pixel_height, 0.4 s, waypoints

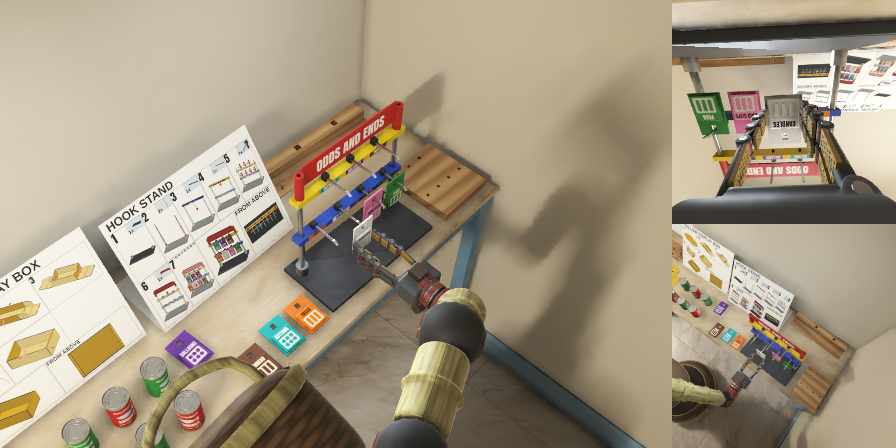R 94 1370 1053, -71 -2 70, -70 0 -71, 50. Base. Camera 1481, 1 78 63, 100 -1 0

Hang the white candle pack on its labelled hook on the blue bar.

R365241115500500500496 B500500500
